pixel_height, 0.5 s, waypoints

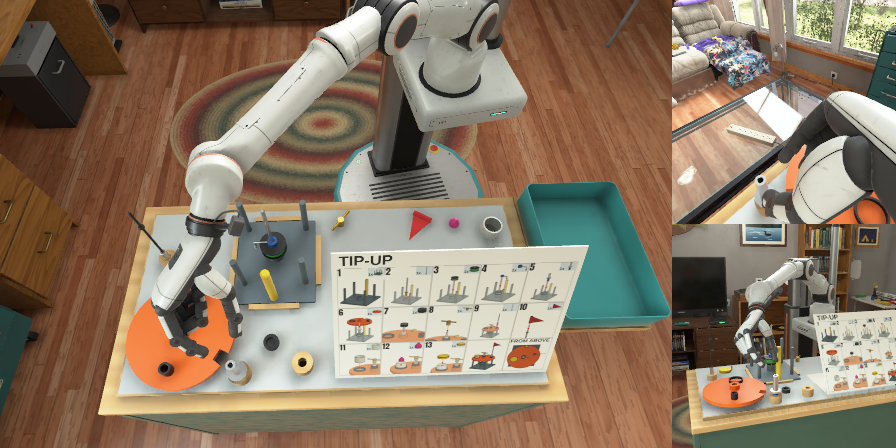R -219 737 186, 33 79 -51, -84 1 -54, 24, tips 21 35 176, 22 98 178, 9 62 105, -14 57 94, -30 55 85. Camera 892, -1 87 49, 100 1 0

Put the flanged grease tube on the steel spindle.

R230363096500501501499t500500500i500500500m500500500r500500500l500500500
